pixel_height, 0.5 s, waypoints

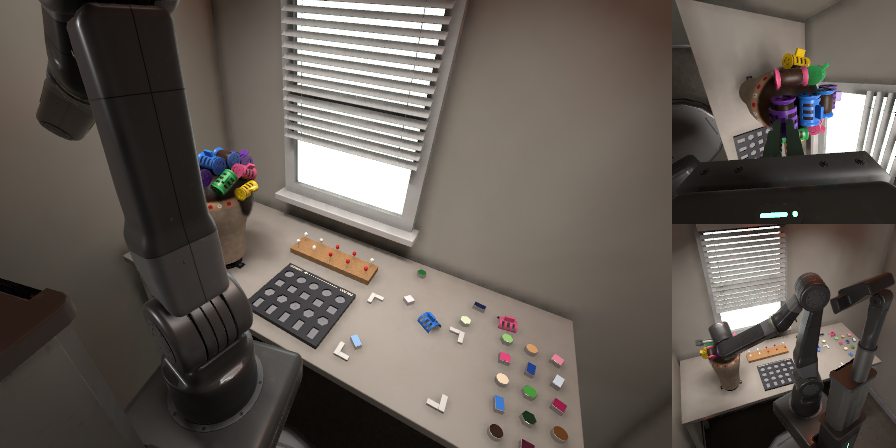R -341 312 691, 28 81 51, 39 -59 71, 6. Base. Camera 672, 4 56 83, 100 -6 0

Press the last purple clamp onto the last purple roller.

R185165342499501499494 B500500500
